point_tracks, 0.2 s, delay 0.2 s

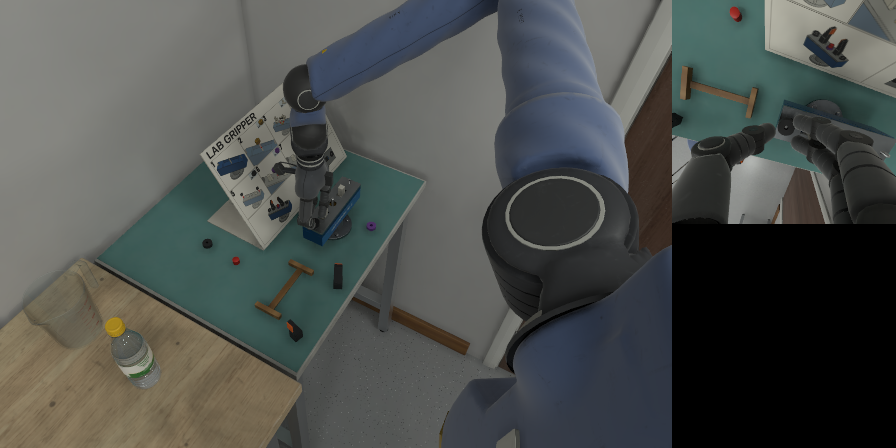R -55 -20 1252, 0 65 76, 28 -73 62, 21, tips 0 -23 176, 15 21 178, -15 21 178. Base. Camera 1071, 0 -65 -76
0: (310.5, 179.7, 1.161)
1: (309.7, 221.1, 1.240)
2: (315.0, 208.9, 1.265)
3: (0.000, -0.023, 0.176)
4: (0.015, 0.021, 0.178)
5: (-0.015, 0.021, 0.178)
base: (0.000, 0.000, 0.000)

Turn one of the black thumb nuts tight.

0: (310.9, 183.0, 1.169)
1: (310.1, 222.5, 1.251)
2: (315.3, 213.1, 1.271)
3: (0.000, -0.019, 0.176)
4: (0.015, 0.017, 0.178)
5: (-0.015, 0.017, 0.178)
